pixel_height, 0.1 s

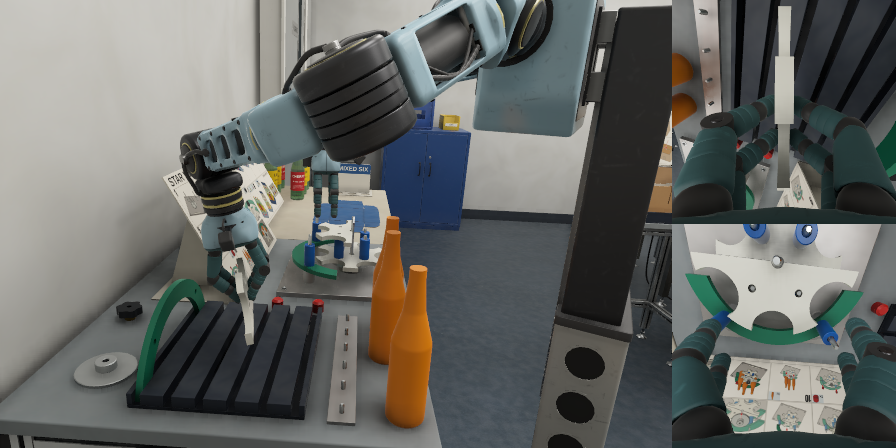R -16 273 1071, 1 100 0, 6 0 -100, 110, tips 19 -64 131, 19 63 132, -19 62 131, -19 -63 131. L -134 315 680, 18 98 7, -97 19 -17, 3, tips 18 9 130, 19 -10 131, -19 -10 130, -19 10 131. Base. Camera 426, 1 29 96, 100 -4 0

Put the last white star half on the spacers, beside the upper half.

R322201166500476500502t500497500i500503500m500504500r500497500 L260278119504482482497t500477486i500537473m500535474r500464473 B500500500
